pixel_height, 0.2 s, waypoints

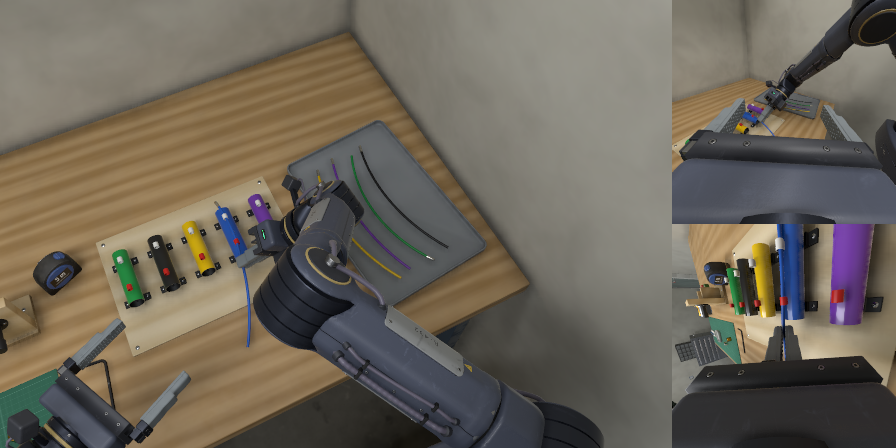R -165 940 451, -74 66 -11, 60 73 31, 4. L -246 733 216, 59 7 81, 81 -2 -59, 110. Camera 989, 0 87 49, 100 0 0

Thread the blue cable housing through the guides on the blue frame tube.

R245260049500499500512 L146354255500500500500
